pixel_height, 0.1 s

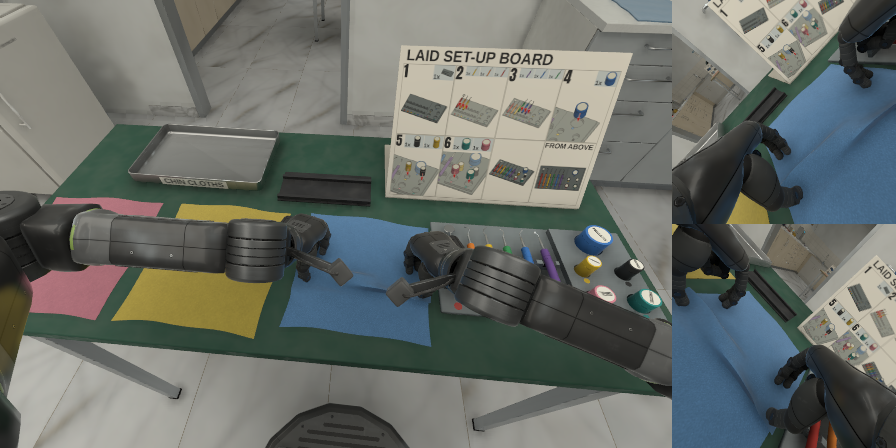R 145 498 278, 1 100 8, -17 -8 98, 33, tips 16 13 125, 24 60 126, 6 63 125, -10 40 66, -22 39 59. L -44 499 313, 1 100 6, -35 6 -93, 46, tips 16 -10 124, 23 -71 125, 6 -71 125, -10 -40 66, -22 -39 60. Base. Head 6 49. Camera 516, 0 78 62, 100 0 0

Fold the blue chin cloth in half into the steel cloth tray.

R417272016502500500483t499503500i500493500m500495500r500500500l500500500 L312256016502500500495t499499500i500505500m500505500r500500500l500500500 B500500500 E501500
